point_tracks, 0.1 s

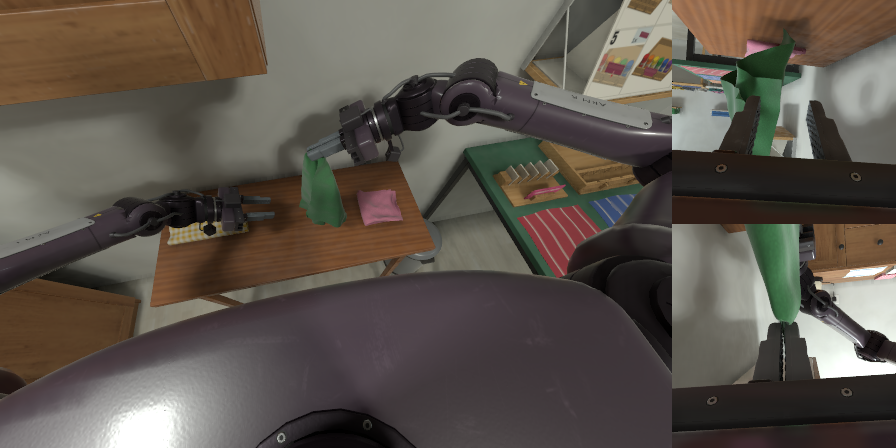R -44 -145 455, -90 29 33, 12 89 -45, 2. L -193 -46 634, 84 -7 54, -34 -84 43, 40. Base. Head -12 63. Camera 1458, 0 -45 -89
0: (369.3, 126.1, 0.416)
1: (312.8, 147.4, 0.460)
2: (313.6, 155.5, 0.450)
10: (219.5, 208.2, 0.570)
11: (264.7, 198.5, 0.647)
12: (269.1, 215.6, 0.622)
base: (0.000, 0.000, 0.000)
head: (-0.201, 1.100)

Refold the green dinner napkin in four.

0: (369.4, 126.1, 0.416)
1: (312.8, 147.2, 0.460)
2: (313.7, 155.8, 0.450)
10: (219.7, 207.9, 0.570)
11: (264.9, 198.4, 0.648)
12: (269.3, 215.5, 0.622)
